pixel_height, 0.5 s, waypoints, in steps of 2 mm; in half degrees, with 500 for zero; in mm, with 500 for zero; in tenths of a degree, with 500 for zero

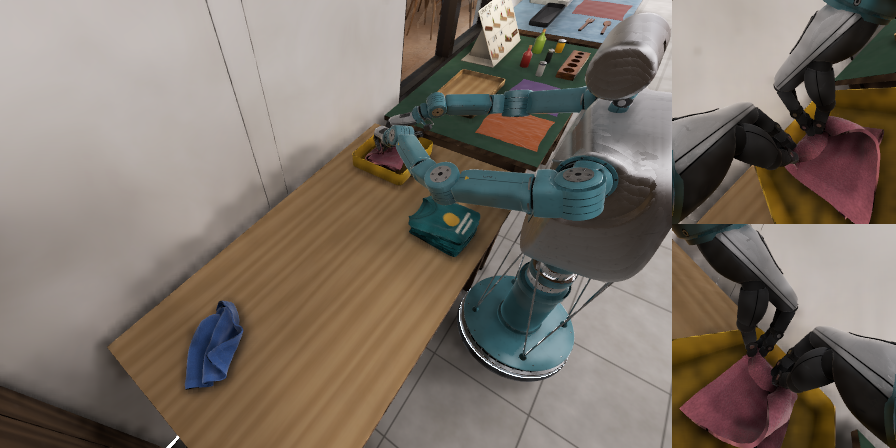R 164 828 1166, -30 95 -3, -90 -27 34, 0, tips 14 41 125, 22 49 125, 4 55 126. L 127 826 1125, -2 95 31, 50 28 -82, 0, tips 16 -38 126, 23 -52 126, 4 -50 126. Base. Camera 1719, -5 75 66, 100 7 0

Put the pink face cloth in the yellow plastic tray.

R391140446500500500530t501483500i499521501m500515499 L381146447t500483494i497511496m500505498
